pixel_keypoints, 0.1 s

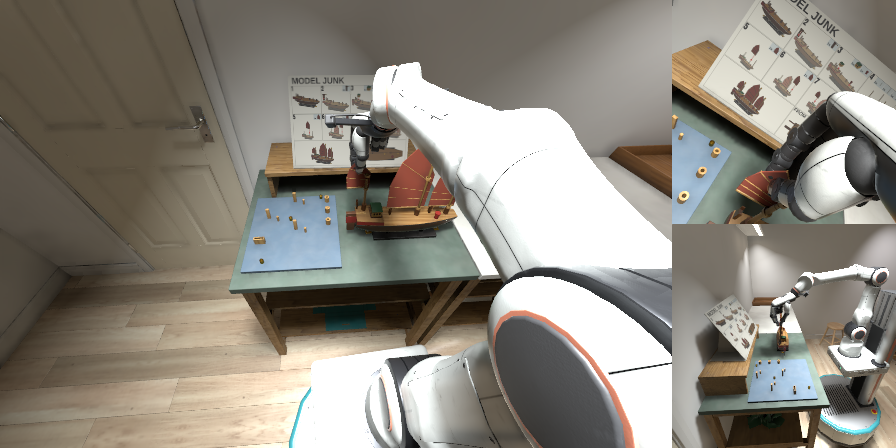R 64 -168 690, -4 60 80, -7 -80 60, 0, tips 21 56 176, 33 73 178, 8 73 177, -14 60 80, -29 55 75. Base. Head -8 47. Camera 648, 0 -68 -73

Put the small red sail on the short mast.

R527355503t504529488i497485494m500487493r500500499l501500501 B500500500
